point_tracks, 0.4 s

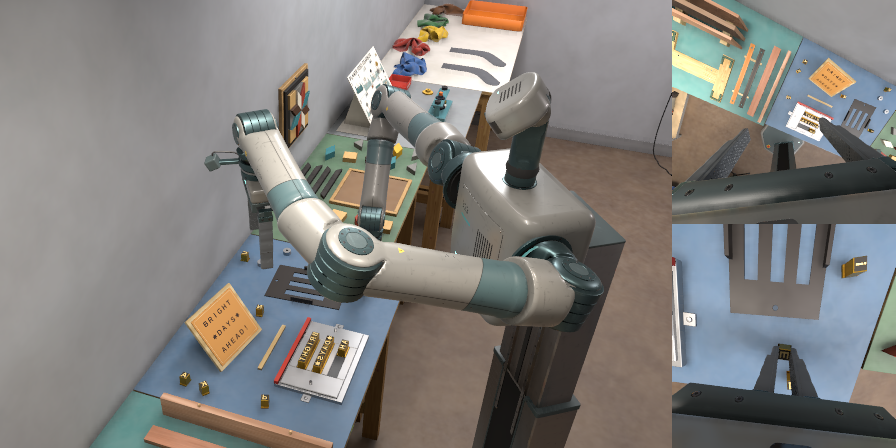R 97 195 2054, -2 82 57, 30 -54 79, 19. L -156 39 1362, -3 82 57, -26 -56 79, 128. Base. Camera 1359, 3 -82 -57
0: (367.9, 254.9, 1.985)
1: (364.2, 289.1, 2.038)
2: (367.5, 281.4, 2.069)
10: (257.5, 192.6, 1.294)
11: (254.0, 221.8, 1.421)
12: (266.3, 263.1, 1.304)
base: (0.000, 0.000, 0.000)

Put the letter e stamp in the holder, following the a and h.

0: (367.5, 244.8, 1.950)
1: (364.5, 278.0, 2.011)
2: (366.6, 274.1, 2.027)
10: (257.6, 192.7, 1.294)
11: (254.0, 221.8, 1.420)
12: (266.3, 263.1, 1.304)
